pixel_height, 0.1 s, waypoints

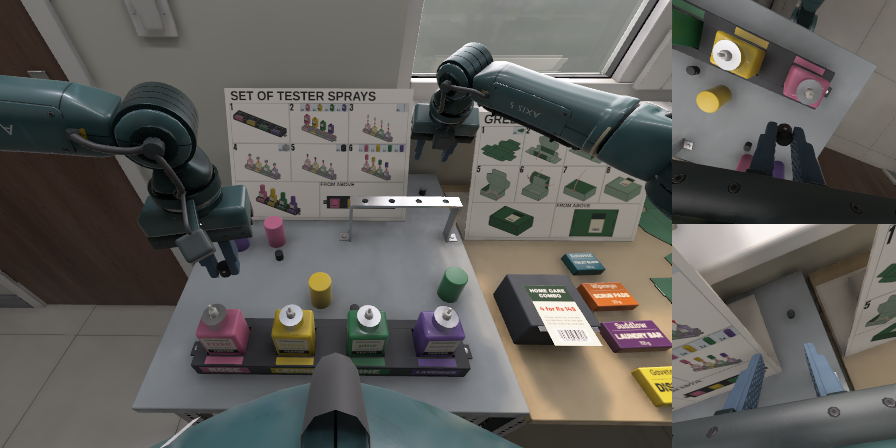R 204 334 554, 7 91 41, 99 0 -16, 46. L -158 331 253, 1 100 1, -98 1 -17, 17. Base. Head 0 45. Camera 507, 0 70 71, 100 0 0

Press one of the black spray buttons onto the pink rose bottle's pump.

R433151153505493499500 L206276191499520500493 B500500500 E503499
